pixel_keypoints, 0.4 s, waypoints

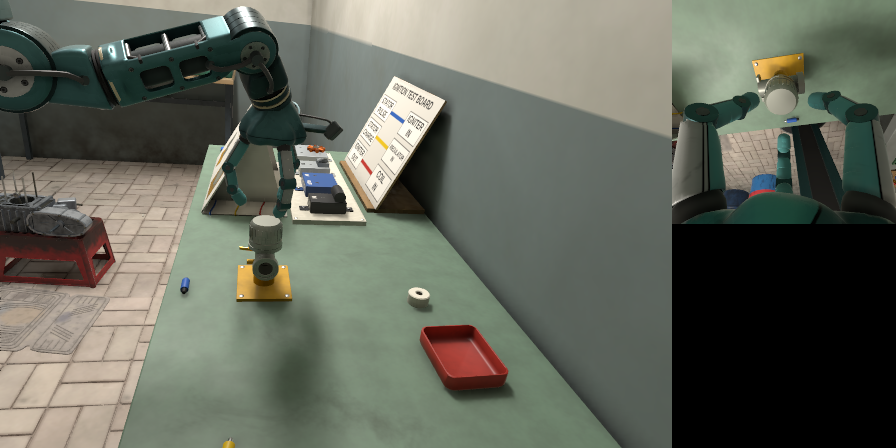R -108 -40 740, -12 92 37, -46 28 -84, 65, tips 0 -41 152, 35 20 153, -35 20 153. Base. Camera 1234, 10 -91 -41

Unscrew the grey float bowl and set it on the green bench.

R439365517448469505412481524t500502500i499499500m501499500 B500500500
